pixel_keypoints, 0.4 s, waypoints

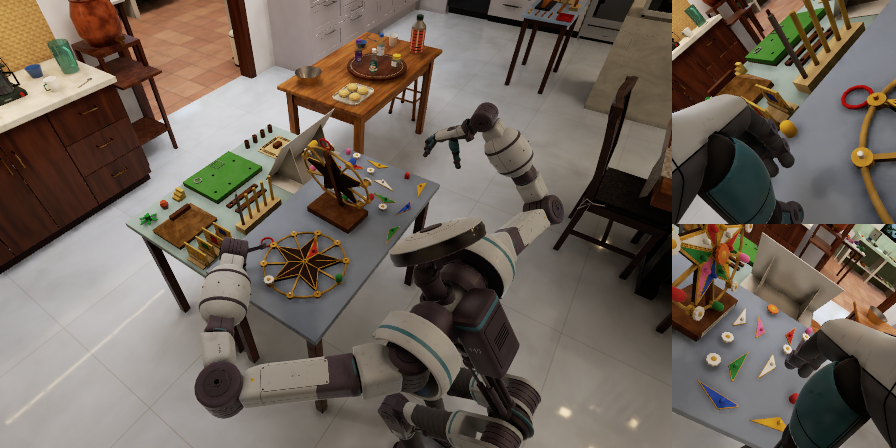R 436 -268 1648, 2 70 71, -79 -43 44, 119, tips 21 -14 152, 30 130 154, 6 130 155. L -371 158 1546, 1 68 73, 50 63 -60, 40, tips 22 -29 153, 34 -89 155, 9 -89 154. Base. Camera 2085, -2 -70 -71

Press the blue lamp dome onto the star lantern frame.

R609364500 L376525522385565519380546523t500502500i500499500m500500500 B500500500
